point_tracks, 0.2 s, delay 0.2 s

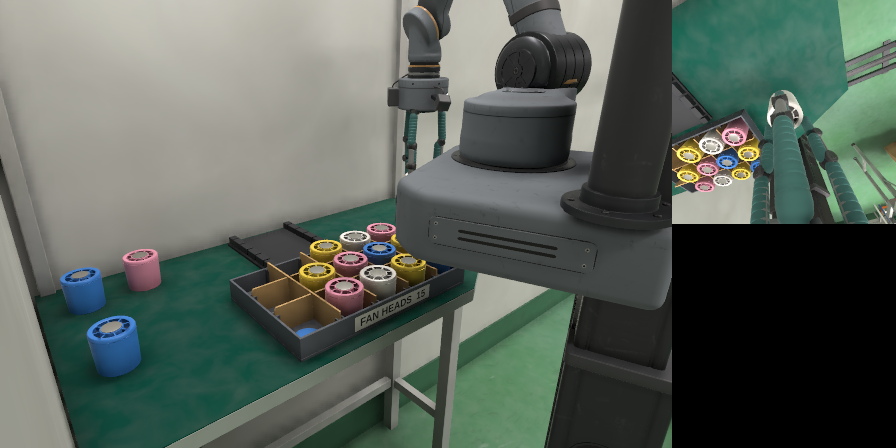R 179 -110 971, 2 93 37, 53 -32 78, 56. Base. Camera 389, -1 -93 -36
0: (420.5, 116.3, 0.927)
1: (410.5, 176.7, 0.941)
2: (424.1, 168.6, 1.000)
base: (0.000, 0.000, 0.000)

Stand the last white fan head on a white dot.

0: (396.2, 122.2, 0.852)
1: (386.3, 187.3, 0.867)
2: (401.3, 178.9, 0.922)
